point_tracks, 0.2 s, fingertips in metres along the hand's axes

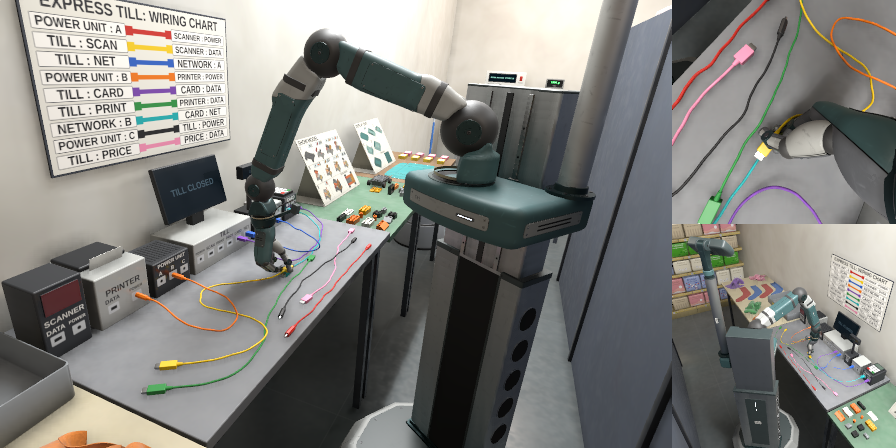R -152 119 1137, 34 57 75, -39 81 -44, 0, tips 50 51 115, 21 45 119, 5 37 70. Base. Camera 1343, 5 -93 -36
0: (258.9, 242.8, 1.048)
1: (281.4, 263.0, 1.142)
2: (278.1, 269.2, 1.133)
3 thumb: (0.050, 0.051, 0.115)
4 index: (0.021, 0.045, 0.119)
5 middle: (0.005, 0.037, 0.070)
base: (0.000, 0.000, 0.000)

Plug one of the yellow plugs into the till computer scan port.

0: (259.1, 243.8, 1.050)
1: (281.6, 263.9, 1.144)
2: (278.3, 270.1, 1.135)
3 thumb: (0.046, 0.050, 0.116)
4 index: (0.021, 0.046, 0.120)
